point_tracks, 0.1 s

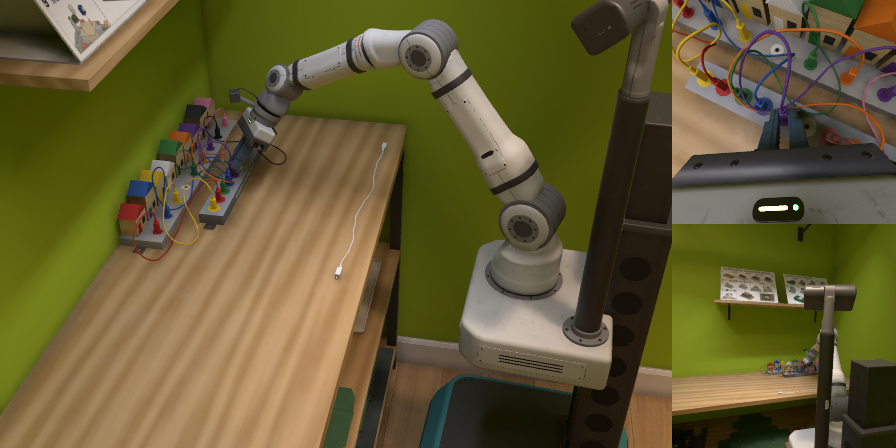R -233 -142 1994, -54 78 32, -32 -54 78, 10. Base. Camera 1080, -1 -82 -57
0: (260.7, 119.4, 1.956)
1: (235.7, 165.0, 1.983)
2: (232.7, 158.7, 2.006)
base: (0.000, 0.000, 0.000)

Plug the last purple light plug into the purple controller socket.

0: (261.0, 119.5, 1.957)
1: (235.6, 164.1, 1.987)
2: (233.6, 159.9, 2.003)
